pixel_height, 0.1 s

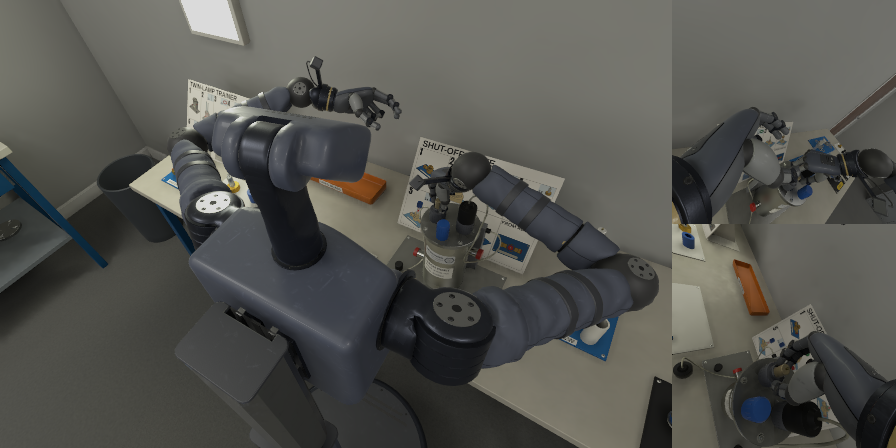R 175 728 681, 0 100 0, -12 0 99, 23, tips 15 28 124, 23 67 125, 6 65 126, -10 40 66, -22 39 60. L 56 554 813, 62 34 -70, -75 1 -66, 53, tips 15 -13 124, 24 -81 125, 7 -81 125, -10 -40 66, -22 -39 60. Base. Camera 1034, -9 75 66, 99 12 0

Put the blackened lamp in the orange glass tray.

R438203305500500500495t500504500i500496500m500500500r500500500l500500500 L385118480t500500500i500500500m500499500r500500500l500500499 B500500500
